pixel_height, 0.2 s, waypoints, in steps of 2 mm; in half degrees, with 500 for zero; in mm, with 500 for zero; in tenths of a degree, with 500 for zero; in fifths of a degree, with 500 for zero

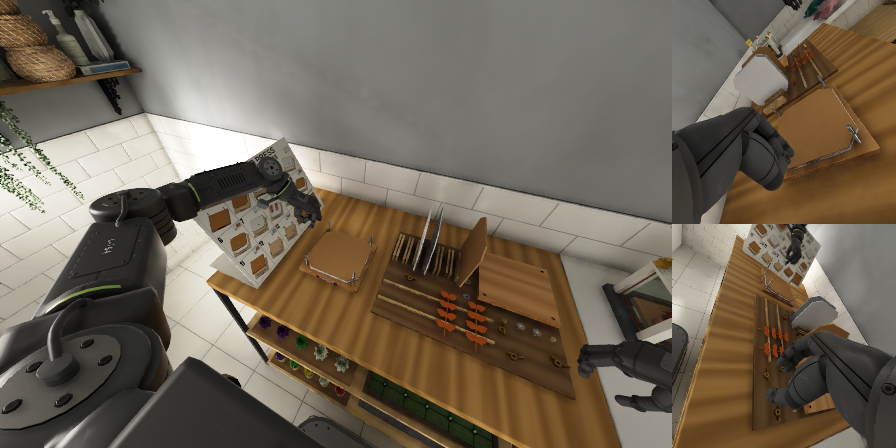R 413 415 83, 0 100 0, -52 0 85, 30, tips 13 18 105, 19 61 105, 5 60 106, -9 34 55, -18 33 50. L -76 474 500, 10 99 -1, -98 10 16, 0, tips 18 -37 67, 15 -40 104, 5 -37 63, -9 -34 55, -19 -32 50. Base. Head 26 43. Camera 1401, 0 68 73, 100 0 0

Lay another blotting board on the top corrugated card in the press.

R605384493500500500501t500500500i500500500r500500500l500500500 L310225463t498509524i500477504m500496518r500500501l500500500 B500500500
